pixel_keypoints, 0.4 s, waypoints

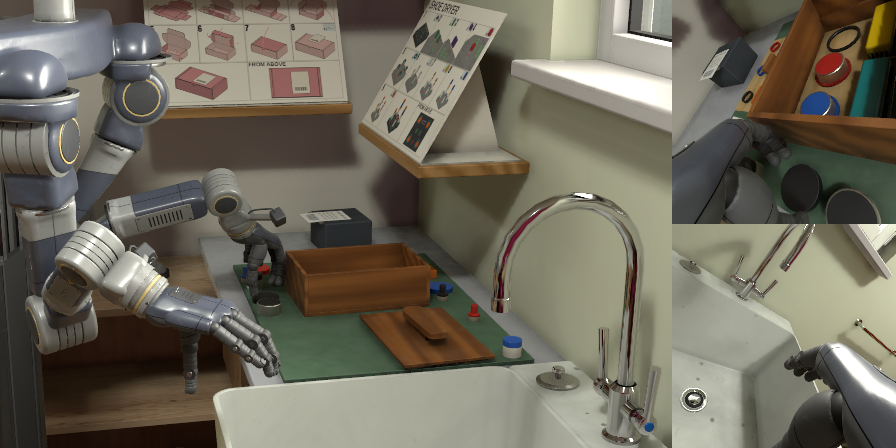R -136 194 1414, 33 92 19, 93 -29 -22, 96, tips 15 -12 123, 21 106 124, 4 106 125, -13 107 122, -28 104 102. L -137 116 2102, 0 96 28, -48 25 -84, 57, tips 14 -11 124, 24 -82 125, 6 -83 125, -10 -40 66, -21 -39 59. Base. Camera 1557, 1 -96 -27

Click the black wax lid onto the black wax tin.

R363595500355737500436704500 L428502500418600500439582500t500500500i500500500m500500500r500500500l500500500 B500500500
